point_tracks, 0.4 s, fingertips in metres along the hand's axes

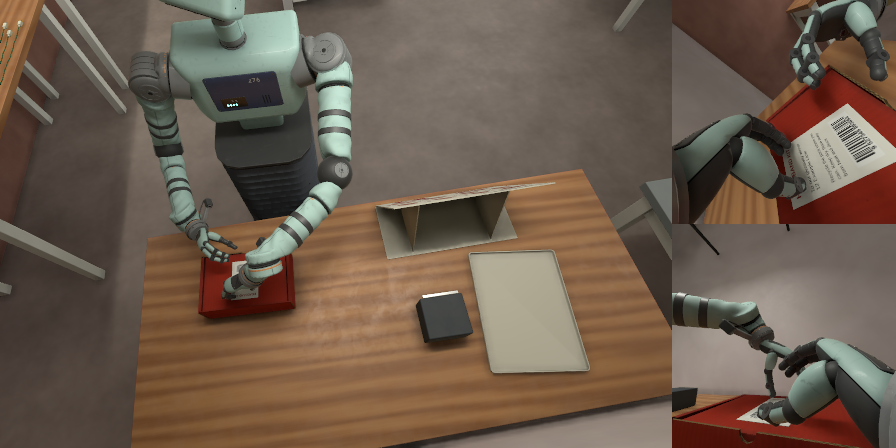R -302 78 1001, 90 42 10, -7 39 -92, 48, tips 13 9 104, 18 70 105, 4 70 105. L -259 183 977, 3 44 90, 95 -29 11, 39, tips 10 -14 104, 18 -65 106, 3 -67 106. Base. Camera 1053, -4 -43 -90
0: (188.5, 233.2, 0.988)
1: (232.7, 245.2, 1.032)
2: (224.3, 256.3, 0.970)
3 thumb: (0.013, 0.009, 0.104)
4 index: (0.018, 0.070, 0.105)
5 middle: (0.004, 0.070, 0.105)
10: (228.5, 275.8, 0.869)
11: (251.8, 285.6, 0.981)
12: (230.8, 292.3, 0.974)
13 thumb: (0.010, -0.014, 0.104)
14 index: (0.018, -0.065, 0.106)
15 middle: (0.003, -0.067, 0.106)
base: (0.000, 0.000, 0.000)

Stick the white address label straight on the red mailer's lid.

0: (155.4, 231.8, 0.974)
1: (203.9, 241.7, 1.033)
2: (188.2, 258.2, 0.940)
3 thumb: (0.013, -0.011, 0.104)
4 index: (0.018, 0.089, 0.105)
5 middle: (0.004, 0.090, 0.106)
10: (226.8, 263.3, 0.873)
11: (249.2, 270.9, 0.988)
12: (231.1, 284.2, 0.973)
13 thumb: (0.012, -0.013, 0.104)
15 middle: (0.003, -0.066, 0.105)
